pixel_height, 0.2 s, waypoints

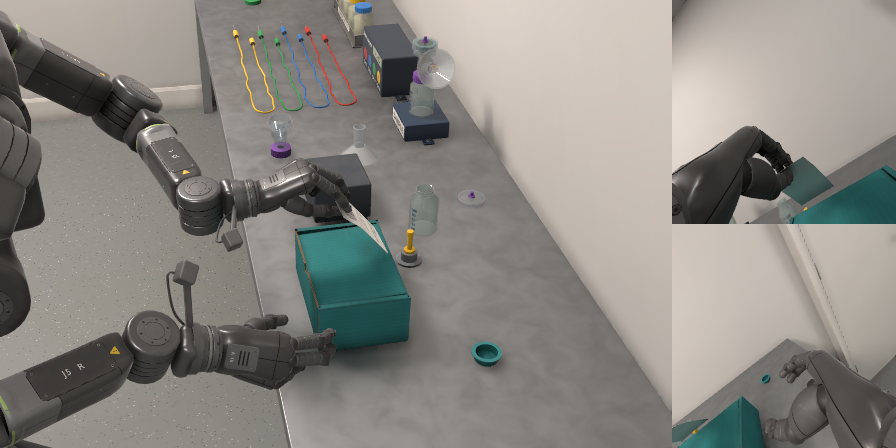R -42 842 973, 50 38 78, 84 0 -54, 60, tips 15 10 125, 24 84 126, 6 84 125, -10 40 66, -22 39 59. L 10 823 1247, 79 58 21, -57 81 -14, 0, tips 15 -42 123, 23 -52 125, 5 -53 125, -10 -43 56, -22 -42 51. Base. Camera 1009, 0 57 82, 100 0 0

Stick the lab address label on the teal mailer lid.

R302329167500500500501t500500500i500500500m500500500r500500500l501500499 L341213185500500499500t501488495i498509497m500508496r500500500l500500500 B500500500
